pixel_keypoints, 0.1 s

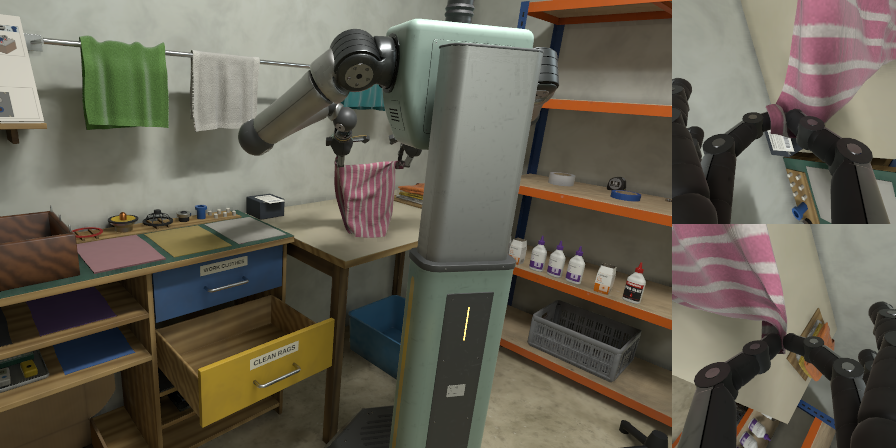R 241 -239 1668, -28 40 87, -7 -92 40, 0, tips 0 -11 144, 23 78 145, 0 6 145, -23 78 145. L 10 -232 1621, -8 42 91, 8 91 -41, 0, tips 0 10 144, 23 -83 143, 0 -8 145, -23 -82 143. Base. Camera 1286, 6 -96 -29

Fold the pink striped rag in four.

R577376500564407500563400500t500510496i500500499m500487494r500501500 L505373500502406500502399500t500496499i500500500m500505498r500501500 B500500500
